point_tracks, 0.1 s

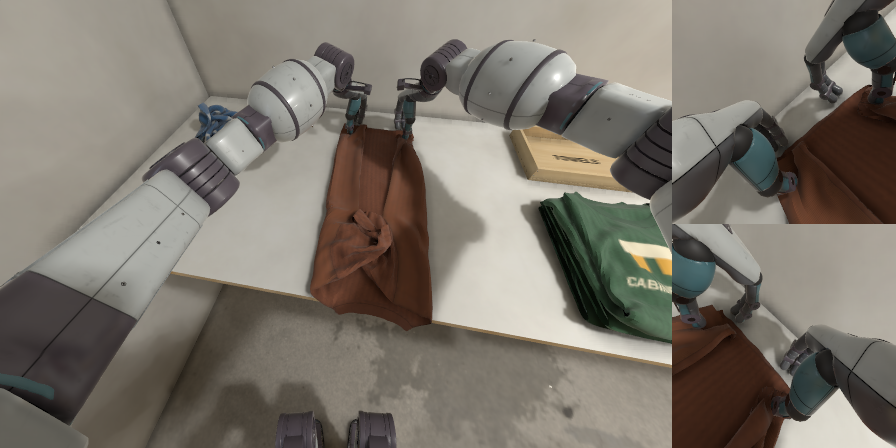R 232 -330 804, 1 64 77, -8 -77 63, 50, tips 21 23 153, 30 94 154, 5 93 155. L 66 -358 826, 1 56 83, -44 75 -50, 50, tips 21 -23 153, 30 -93 154, 6 -93 154. Base. Head 0 55. Camera 493, 0 -58 -82
0: (410.2, 91.1, 0.712)
1: (404.5, 133.5, 0.782)
2: (399.1, 123.2, 0.827)
3: (0.021, 0.023, 0.153)
4: (0.030, 0.094, 0.154)
5: (0.005, 0.093, 0.155)
10: (355.5, 87.7, 0.726)
11: (349.5, 128.1, 0.809)
12: (357.3, 117.6, 0.843)
13: (0.021, -0.023, 0.153)
14: (0.030, -0.093, 0.154)
15: (0.006, -0.093, 0.154)
base: (0.000, 0.000, 0.000)
head: (0.001, 0.959)

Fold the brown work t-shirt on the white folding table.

0: (409.8, 93.5, 0.715)
1: (403.8, 134.8, 0.788)
2: (399.1, 125.5, 0.828)
3: (0.021, 0.026, 0.153)
4: (0.030, 0.090, 0.154)
5: (0.005, 0.088, 0.155)
10: (355.0, 89.3, 0.729)
11: (349.7, 128.7, 0.813)
12: (356.5, 119.4, 0.844)
13: (0.021, -0.026, 0.153)
14: (0.030, -0.088, 0.154)
15: (0.006, -0.088, 0.154)
